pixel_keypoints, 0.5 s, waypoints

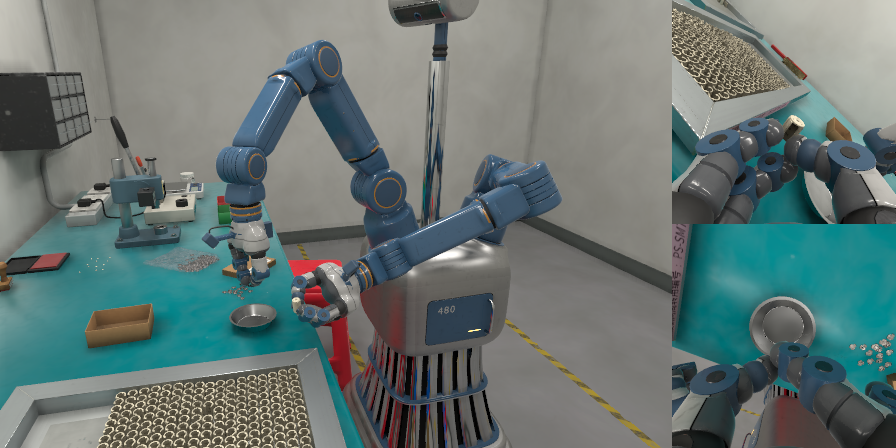R -166 101 900, 4 96 28, -57 -21 79, 34, tips 0 -16 113, 16 -2 114, -15 83 108. L -63 152 825, -81 36 -47, -54 -78 31, 0, tips 0 12 109, 16 -9 112, -16 1 106. Camera 486, -1 -95 -32

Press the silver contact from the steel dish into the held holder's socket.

R426446435438546439426535436t500502499i500499500m500500500 L516581500t503490492i491517483m500503498
